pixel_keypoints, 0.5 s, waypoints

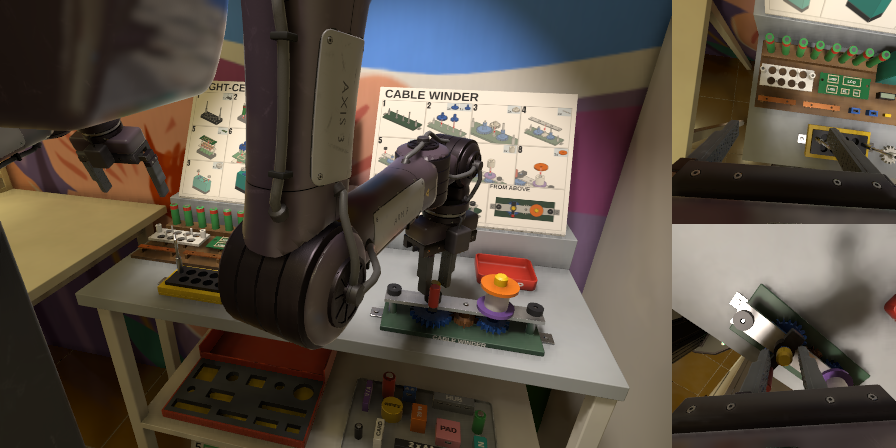R 162 96 676, -1 90 43, 86 -21 47, 34. L -383 -70 774, 6 70 71, 98 8 -17, 110. Base. Camera 457, 1 -90 -43

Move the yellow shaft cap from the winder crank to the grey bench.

R605487500592589512602583489 L269362500
